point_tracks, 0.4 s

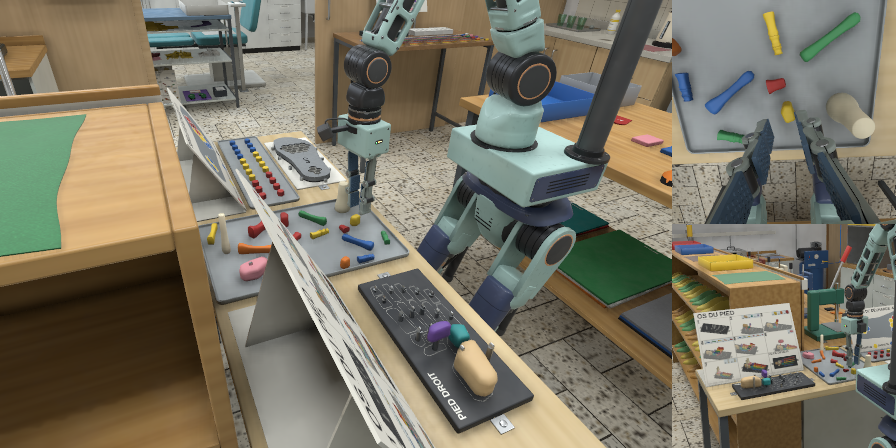R 51 -50 918, -2 84 55, -58 -45 67, 28. Base. Camera 1389, 3 -83 -55
0: (361.4, 148.2, 0.852)
1: (365.3, 204.6, 0.901)
2: (351.6, 195.4, 0.934)
base: (0.000, 0.000, 0.000)

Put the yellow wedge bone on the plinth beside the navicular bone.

0: (360.3, 149.3, 0.860)
1: (363.9, 205.0, 0.910)
2: (350.3, 195.7, 0.942)
